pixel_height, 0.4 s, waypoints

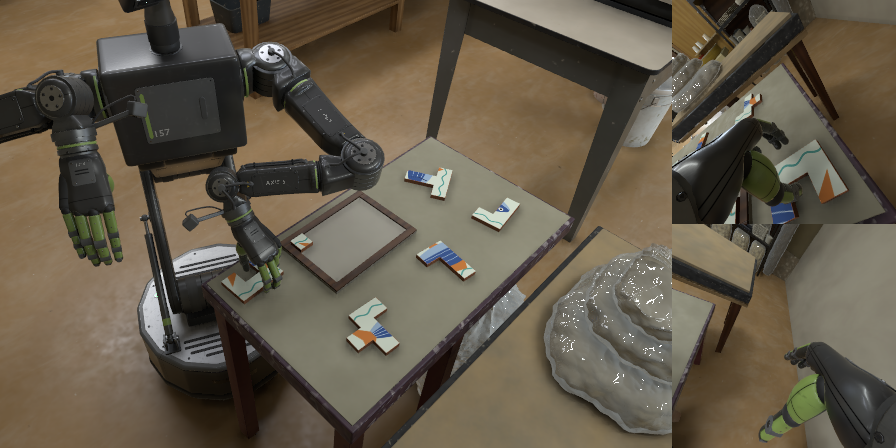R -356 691 651, 0 100 0, 32 0 -95, 96, tips 15 -12 123, 21 106 124, 4 106 125, -13 107 122, -28 104 102. L -145 971 786, 0 100 0, -73 0 68, 61, tips 15 -9 124, 24 -84 125, 7 -85 125, -10 -40 66, -21 -39 60. Base. Camera 1006, 2 71 70, 100 -3 0

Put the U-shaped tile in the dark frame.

R111230315500500500500 L257281012500500500501t500500500i500500500m500500500r500499499l500500500 B500500500
